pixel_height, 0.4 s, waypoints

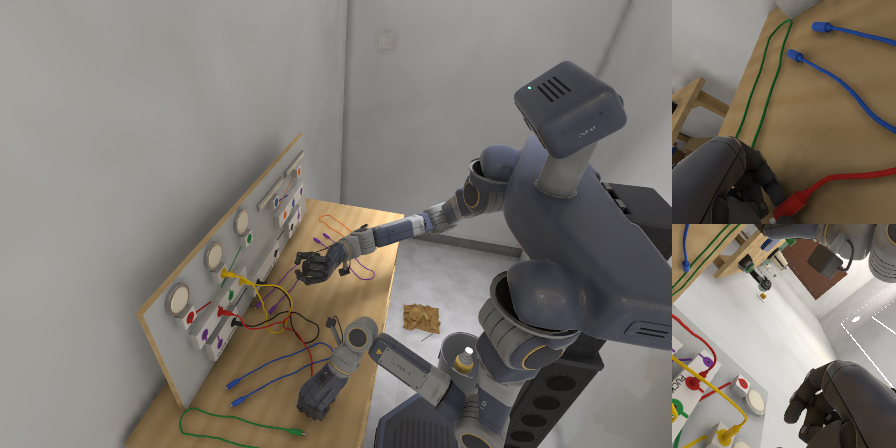R -95 647 689, -98 -19 -11, 12 0 -99, 11, tips 18 28 106, 18 66 107, 6 43 74, -10 40 66, -22 39 60. L -20 882 438, 7 99 -13, 88 0 47, 1, tips 18 -34 105, 19 -57 106, 6 -44 72, -10 -40 64, -21 -39 58. Base. Camera 878, 1 59 80, 100 -2 0

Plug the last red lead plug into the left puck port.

R292265231500500500501t500500500i500500500m500500500r500500500l500500500 L317402023500508500499t501495498i501505499m500500496r500500496l501500497
